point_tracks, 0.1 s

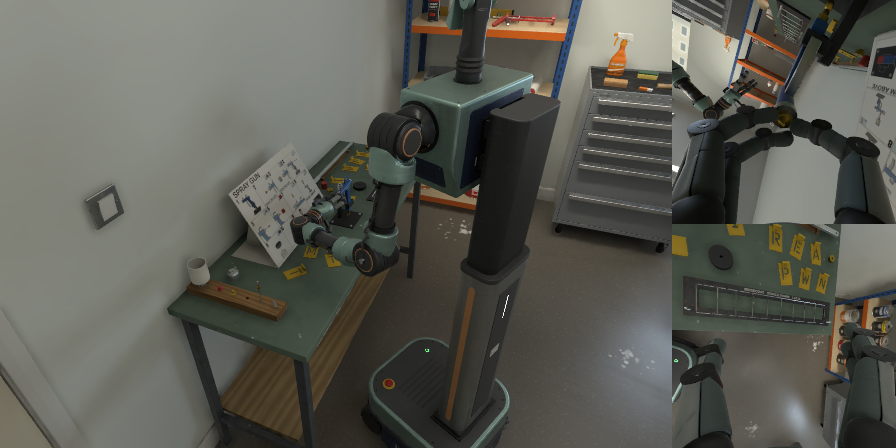R 312 -379 1793, -17 45 87, 26 -83 48, 126, tips 0 -75 146, 12 74 147, -12 74 147. L 0 -102 1575, 45 -52 73, -81 10 57, 3, tips 0 14 131, 12 -14 133, -12 3 126. Base. Camera 979, -3 -82 -57
0: (423.2, 108.3, 1.688)
1: (409.6, 142.2, 1.757)
2: (416.1, 115.6, 1.828)
3: (0.000, -0.075, 0.146)
4: (0.012, 0.074, 0.147)
5: (-0.012, 0.074, 0.147)
10: (318.7, 211.1, 1.488)
11: (332.3, 194.6, 1.582)
12: (337.5, 193.7, 1.569)
13: (0.000, 0.014, 0.131)
14: (0.012, -0.014, 0.133)
15: (-0.012, 0.003, 0.126)
base: (0.000, 0.000, 0.000)

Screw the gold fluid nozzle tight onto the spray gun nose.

0: (423.2, 108.4, 1.688)
1: (409.5, 142.2, 1.757)
2: (416.1, 115.6, 1.828)
10: (318.8, 210.9, 1.488)
11: (331.5, 194.6, 1.584)
12: (338.4, 193.3, 1.567)
13: (0.000, 0.019, 0.131)
14: (0.012, -0.018, 0.133)
15: (-0.012, -0.002, 0.127)
